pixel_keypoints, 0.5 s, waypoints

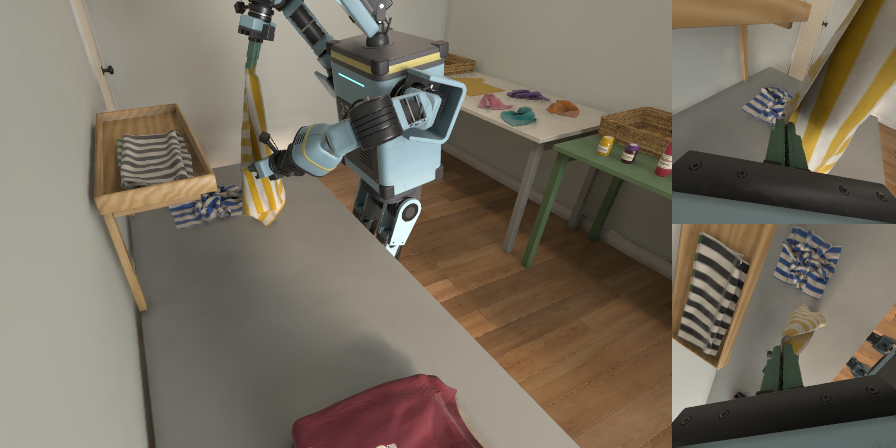R -242 -456 1142, -28 86 42, 39 -30 87, 2. L -255 -174 1236, -71 1 71, 64 -43 64, 2. Base. Camera 1611, 0 -83 -56

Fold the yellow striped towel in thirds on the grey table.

R425191502417259506418258500 L441404470422412477419414482 B500500500
